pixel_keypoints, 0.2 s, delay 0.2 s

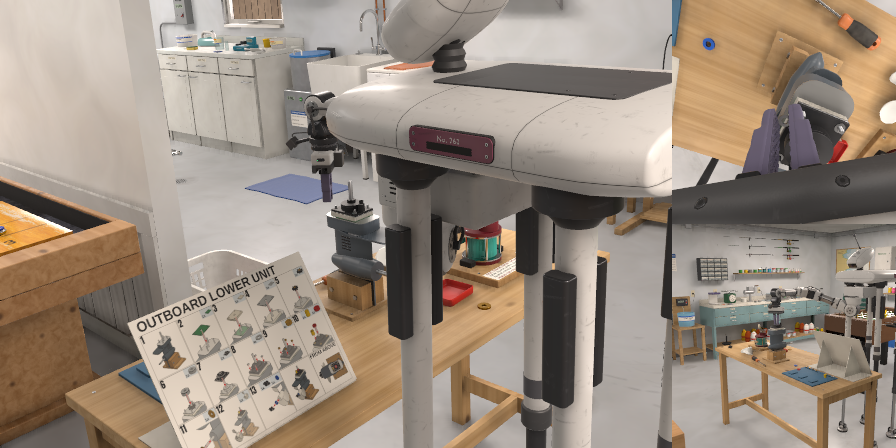R -21 -69 1878, 6 94 33, 15 -33 93, 11. Base. Camera 858, -7 -94 -33

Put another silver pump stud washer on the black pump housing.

R492386508495458510497453506 B500500500
